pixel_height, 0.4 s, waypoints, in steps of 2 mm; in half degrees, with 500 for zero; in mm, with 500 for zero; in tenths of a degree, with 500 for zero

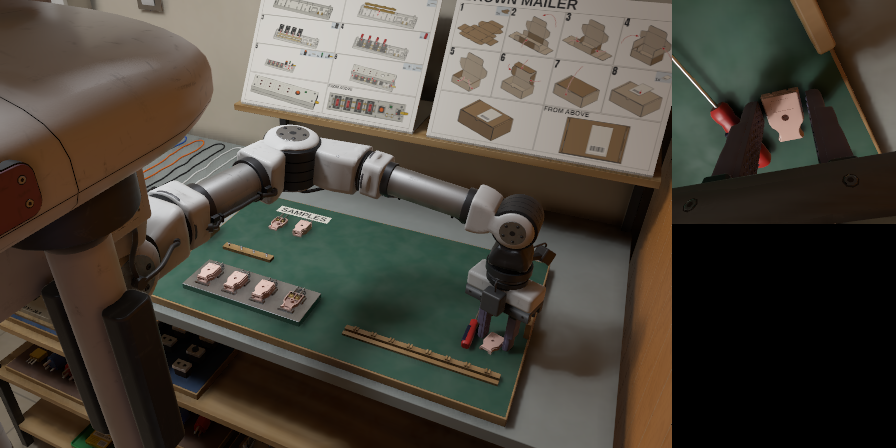R 263 672 712, 0 100 0, 72 -1 -69, 35. Base. Camera 1505, 0 54 84, 100 0 0

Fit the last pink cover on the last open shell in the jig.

R495335417500500500483 B500500500
